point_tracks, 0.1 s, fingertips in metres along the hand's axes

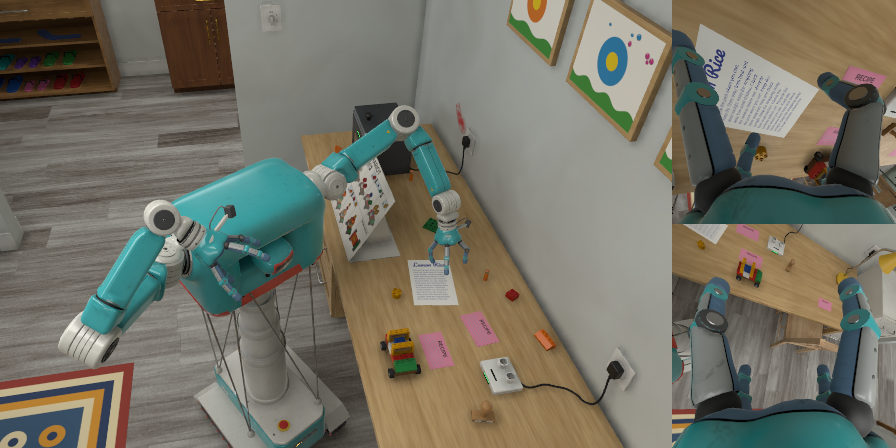R -196 98 1210, 74 52 42, -19 76 -62, 126, tips 0 -73 123, 72 0 123, 0 72 123, -72 0 123. L 377 121 1837, 13 89 45, 96 0 -28, 90, tips 0 52 123, 95 0 110, 0 -52 123, -96 0 108. Base. Camera 1412, 1 -75 -67
0: (199.8, 239.9, 1.159)
1: (255.1, 241.6, 1.255)
2: (236.0, 295.7, 1.165)
3 thumb: (0.000, -0.073, 0.123)
4 index: (0.072, 0.000, 0.123)
5 middle: (0.000, 0.072, 0.123)
6 ring: (-0.072, 0.000, 0.123)
10: (446.4, 227.6, 1.784)
11: (464.7, 259.5, 1.822)
12: (431.2, 259.0, 1.852)
13 thumb: (0.000, 0.052, 0.123)
14 index: (0.095, 0.000, 0.110)
15 middle: (0.000, -0.052, 0.123)
16 ring: (-0.096, 0.000, 0.108)
base: (0.000, 0.000, 0.000)

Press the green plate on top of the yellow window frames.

0: (199.8, 239.9, 1.159)
1: (255.1, 241.7, 1.255)
2: (236.0, 295.7, 1.165)
10: (449.3, 217.7, 1.826)
11: (465.7, 249.4, 1.868)
12: (433.1, 246.9, 1.902)
14 index: (0.097, 0.000, 0.108)
16 ring: (-0.096, 0.000, 0.109)
